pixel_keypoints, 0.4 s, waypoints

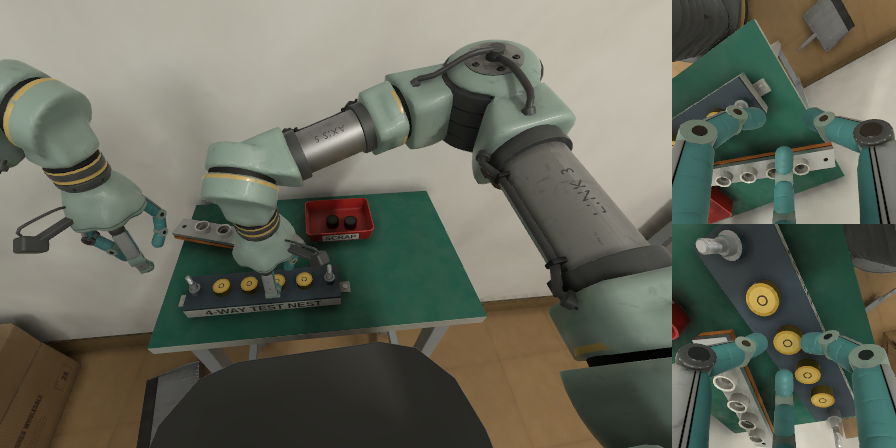R -108 87 518, -2 58 82, -79 49 -36, 35, tips 0 -25 146, 22 13 146, -22 13 146. L -315 46 475, 0 69 72, -100 6 -6, 39, tips 0 28 147, 24 -14 147, -23 -13 146. Base. Camera 503, 0 -69 -72

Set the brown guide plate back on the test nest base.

R426510505455553506422581501t500491500i508505500m492504500 L268454516287539515330535514t500508499i507496500m493495500 B500500500
